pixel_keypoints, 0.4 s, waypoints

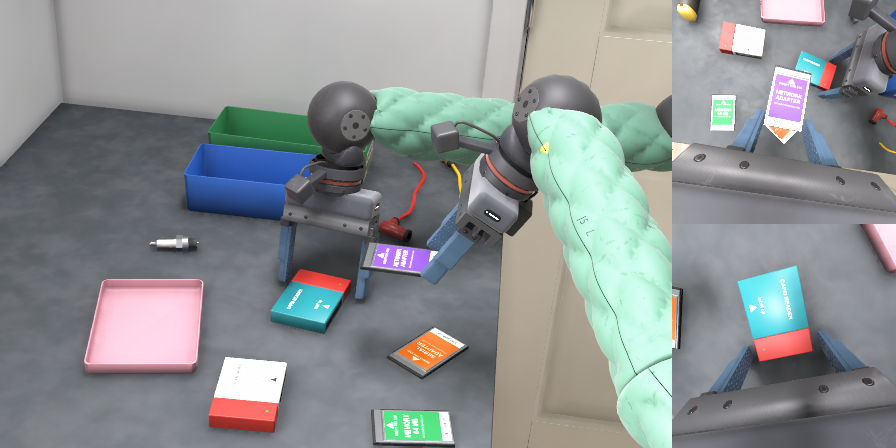R -16 70 1361, -12 95 28, -94 -20 26, 91. L 111 35 1187, -53 68 51, 18 -50 85, 53. Camera 1570, 4 -86 -51

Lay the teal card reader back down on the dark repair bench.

R499444500515590504459570497 L665433500602524497597569504
